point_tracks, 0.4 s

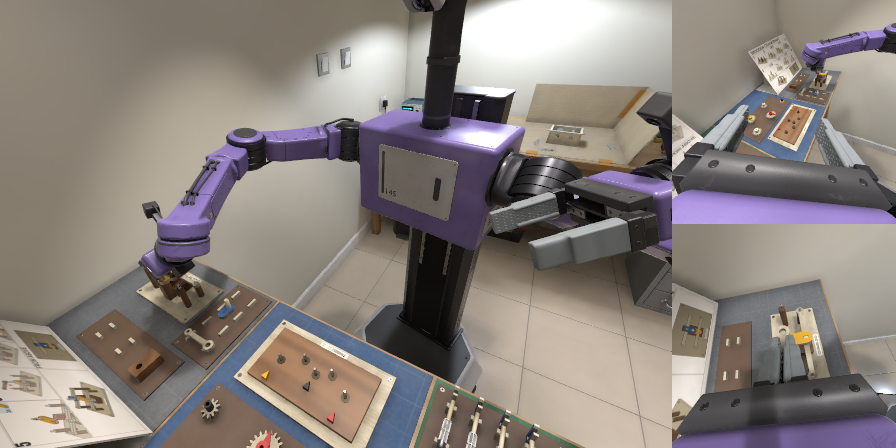R -379 94 654, -60 35 72, 52 -52 68, 8. L 205 11 331, -92 31 22, 12 -31 94, 94. Base. Camera 537, -7 -82 -57
0: (172.8, 250.3, 0.568)
1: (155.5, 270.0, 0.644)
2: (167.0, 262.2, 0.663)
10: (644.8, 197.2, 0.305)
11: (499.4, 218.4, 0.385)
12: (548.5, 254.3, 0.277)
base: (0.000, 0.000, 0.000)

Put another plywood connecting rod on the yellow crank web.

0: (173.7, 252.4, 0.571)
1: (158.1, 270.5, 0.651)
2: (166.4, 264.9, 0.665)
10: (644.7, 196.9, 0.305)
11: (499.4, 218.0, 0.385)
12: (548.4, 253.7, 0.277)
